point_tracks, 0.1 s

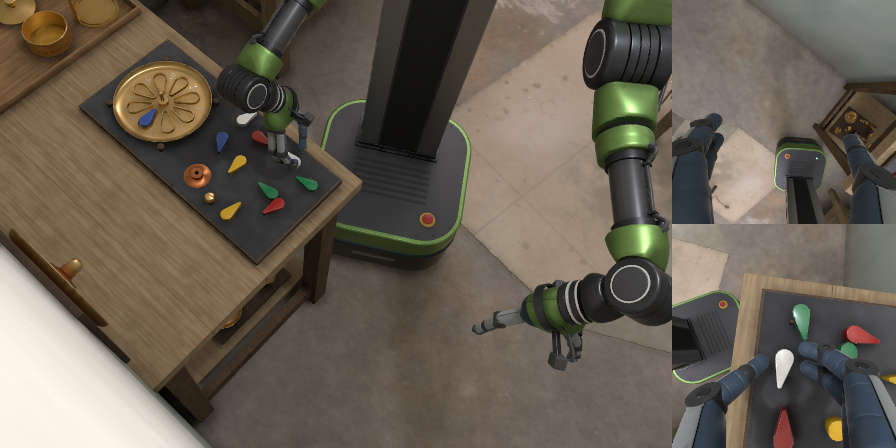R -86 -156 1382, 22 65 73, -50 72 -48, 33, tips 0 -26 145, 12 24 147, -12 25 147. L 300 180 1011, -8 49 87, -98 -22 3, 126, tips 0 75 145, 12 -74 147, -12 -74 147. Base. Camera 1264, 7 -41 -91
0: (279.0, 106.9, 1.295)
1: (301.3, 142.3, 1.395)
2: (288.1, 158.7, 1.369)
3: (0.000, -0.026, 0.145)
4: (0.012, 0.024, 0.147)
5: (-0.012, 0.025, 0.147)
10: (555.4, 309.3, 0.906)
11: (480.6, 327.3, 1.013)
12: (572.2, 347.8, 1.009)
13: (0.000, 0.075, 0.145)
14: (0.012, -0.074, 0.147)
15: (-0.012, -0.074, 0.147)
base: (0.000, 0.000, 0.000)

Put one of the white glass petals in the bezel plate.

0: (278.7, 110.4, 1.306)
1: (301.0, 145.2, 1.406)
2: (287.9, 161.6, 1.380)
3: (0.000, -0.025, 0.145)
4: (0.012, 0.025, 0.146)
5: (-0.012, 0.025, 0.146)
10: (555.7, 309.2, 0.906)
11: (480.8, 327.1, 1.013)
12: (572.4, 347.6, 1.009)
